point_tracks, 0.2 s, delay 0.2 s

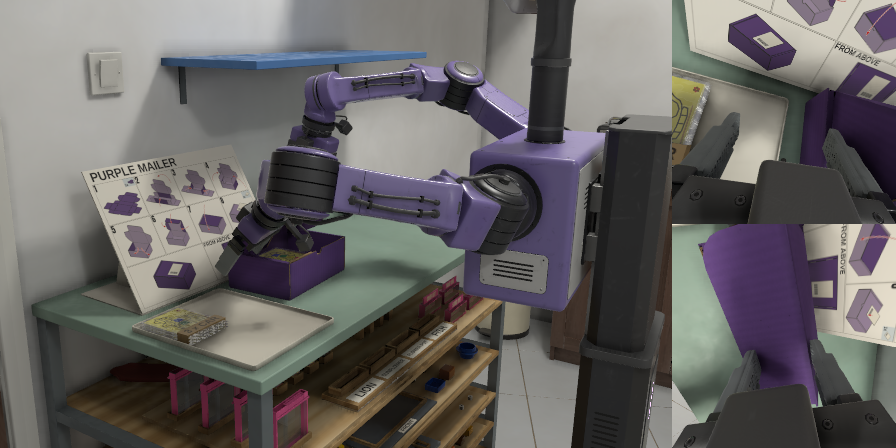R -71 -82 1531, -24 89 40, -81 -41 41, 57. L -190 63 1407, -49 62 62, 51 -37 78, 94. Base. Camera 536, 0 -96 -27
0: (315.0, 132.9, 1.484)
1: (316.2, 192.0, 1.516)
2: (288.0, 178.2, 1.547)
10: (264.8, 217.3, 1.333)
11: (256.0, 243.6, 1.452)
12: (220.6, 267.1, 1.363)
base: (0.000, 0.000, 0.000)

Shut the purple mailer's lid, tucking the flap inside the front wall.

0: (314.8, 133.3, 1.485)
1: (316.0, 192.3, 1.516)
2: (287.8, 178.6, 1.548)
10: (264.0, 225.0, 1.350)
11: (255.8, 251.6, 1.467)
12: (221.3, 275.3, 1.378)
